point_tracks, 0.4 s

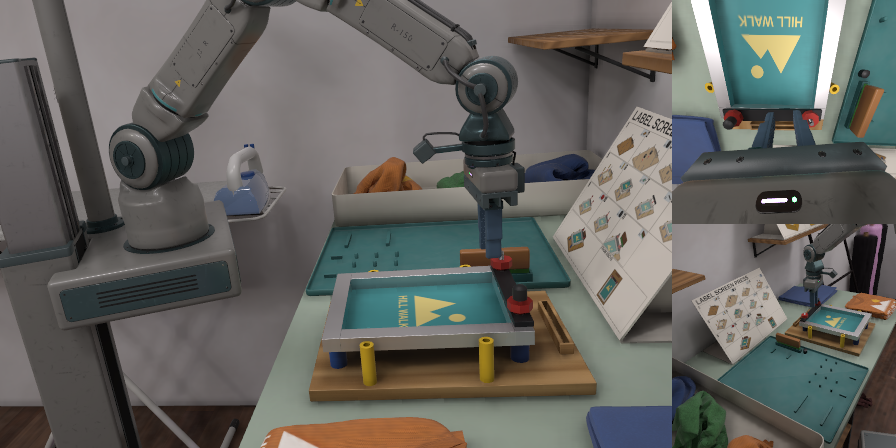R 220 30 811, 10 94 32, 0 -32 95, 26. Base. Camera 1256, -10 -94 -32
0: (487.5, 161.8, 0.773)
1: (493.4, 249.7, 0.789)
2: (485.1, 238.3, 0.832)
base: (0.000, 0.000, 0.000)

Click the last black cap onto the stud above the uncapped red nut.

0: (460.8, 164.9, 0.882)
1: (470.0, 241.6, 0.899)
2: (457.2, 232.9, 0.941)
